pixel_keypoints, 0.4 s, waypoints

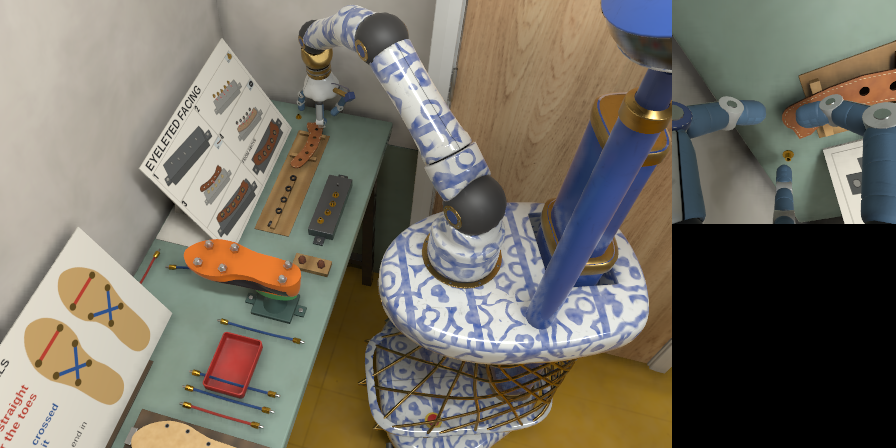R -29 -276 1594, 8 59 80, -92 35 -17, 66, tips 0 -25 134, 17 10 133, -68 39 146. Base. Camera 1178, -3 -58 -81

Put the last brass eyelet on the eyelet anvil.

R473276505489323504463335506t500500499i500501500m518490500
